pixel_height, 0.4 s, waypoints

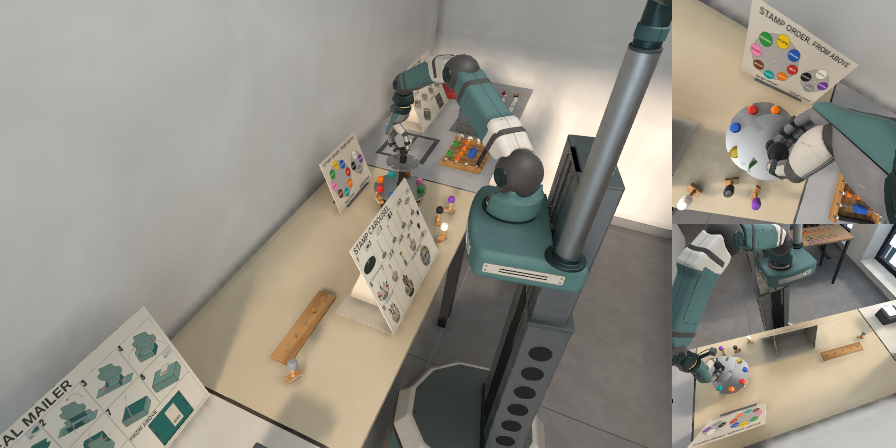R 251 884 1608, 41 80 -44, -55 60 58, 25, tips 15 25 124, 23 64 125, 6 66 125. Base. Camera 1139, 0 61 79, 100 -1 0

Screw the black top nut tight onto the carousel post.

R403149254500613500485t501508498i499494498m501494498 B500500500
